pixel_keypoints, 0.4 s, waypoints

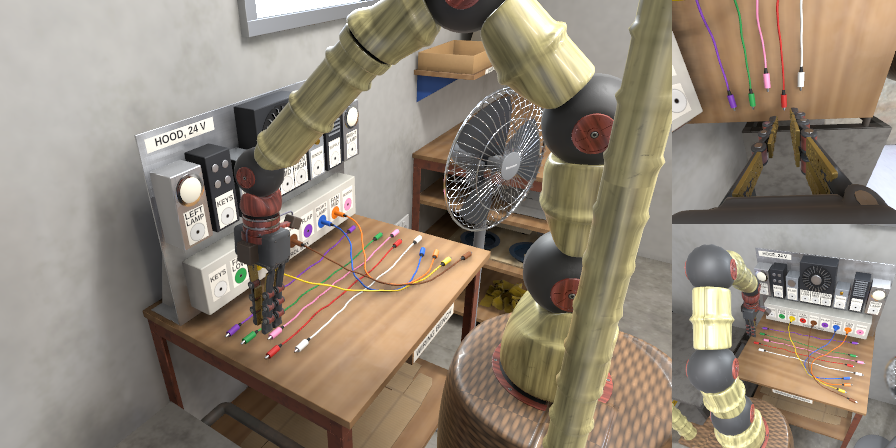R -131 172 937, -2 93 37, 82 23 -53, 20. Camera 679, -4 -88 -47

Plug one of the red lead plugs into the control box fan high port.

R439589554433665551448676552
